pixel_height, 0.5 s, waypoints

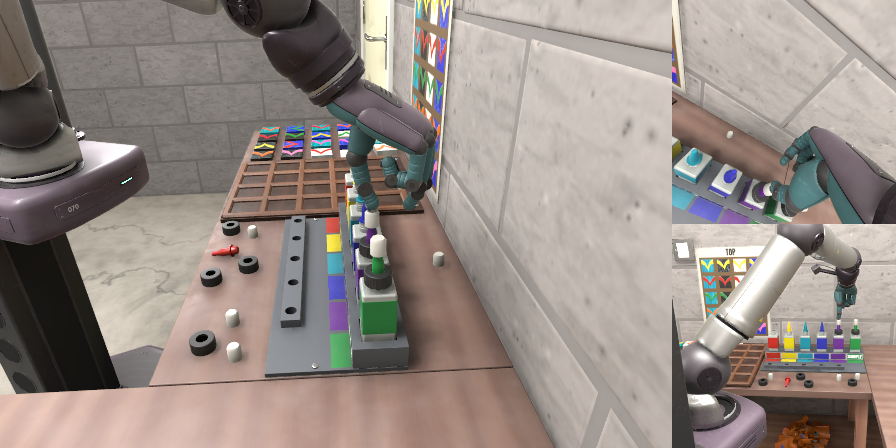R 52 212 452, -1 100 6, 100 2 -3, 13, tips 15 27 124, 15 67 125, 7 44 74, -10 40 66, -22 39 60. Base. Camera 370, -2 47 88, 100 4 0

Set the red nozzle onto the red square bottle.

R345184163477467496501t500499500i500501500m500500499r500500500l500500500 B500500500
